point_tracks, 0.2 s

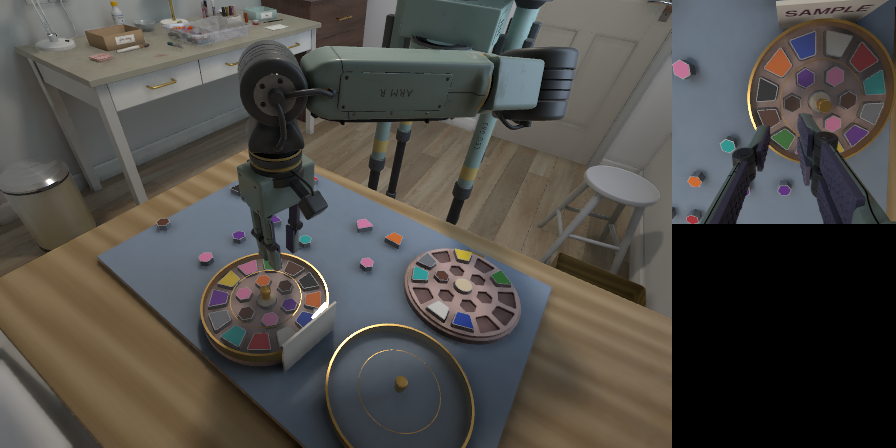R -83 35 530, -6 75 66, -73 41 -54, 29. Base. Camera 1257, 7 -75 -66
0: (276.4, 180.5, 0.451)
1: (293.0, 239.1, 0.543)
2: (266.7, 253.6, 0.517)
base: (0.000, 0.000, 0.000)

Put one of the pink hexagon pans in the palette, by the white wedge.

0: (235.2, 176.3, 0.464)
1: (258.6, 235.3, 0.555)
2: (229.4, 247.1, 0.531)
